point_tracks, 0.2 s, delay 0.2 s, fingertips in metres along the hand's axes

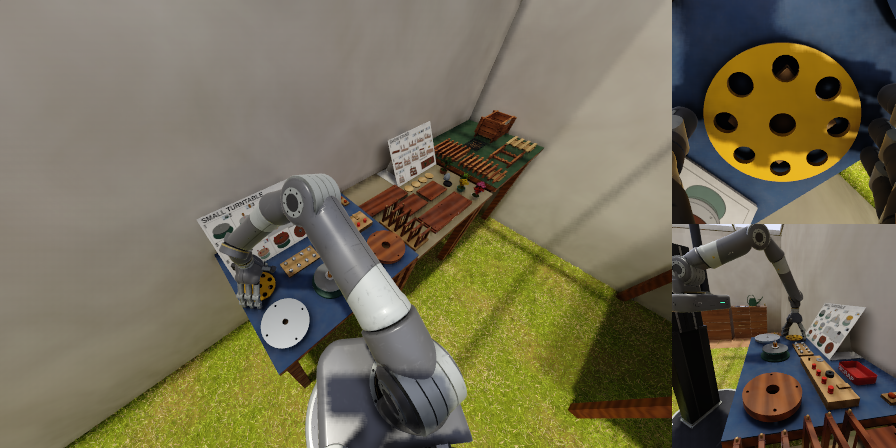R -324 255 938, 0 66 75, -10 75 -66, 146, tips 0 -86 177, 30 84 179, 0 84 179, -30 84 178. Base. Camera 1703, 0 -66 -75
0: (249.4, 269.4, 0.848)
1: (263.9, 266.6, 0.992)
2: (250.7, 303.4, 0.883)
3 thumb: (0.000, -0.086, 0.177)
4 index: (0.030, 0.084, 0.179)
5 middle: (0.000, 0.084, 0.179)
6 ring: (-0.030, 0.084, 0.178)
base: (0.000, 0.000, 0.000)

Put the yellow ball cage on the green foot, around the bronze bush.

0: (249.7, 270.0, 0.851)
1: (263.7, 267.8, 0.993)
2: (251.2, 302.9, 0.889)
3 thumb: (0.000, -0.082, 0.176)
4 index: (0.030, 0.081, 0.178)
5 middle: (0.000, 0.079, 0.178)
6 ring: (-0.030, 0.079, 0.178)
